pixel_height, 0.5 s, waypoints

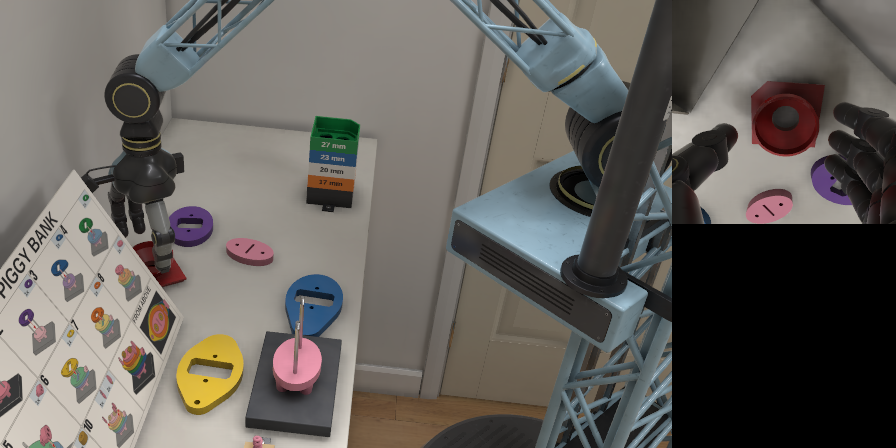R -260 791 1086, 1 100 0, -50 0 86, 92, tips 0 -59 176, 30 56 178, 0 56 178, -30 57 178. Camera 866, 4 56 83, 100 -7 0

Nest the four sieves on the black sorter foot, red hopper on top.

R150251050500500500475t500513500i500486500m500486500r500486500
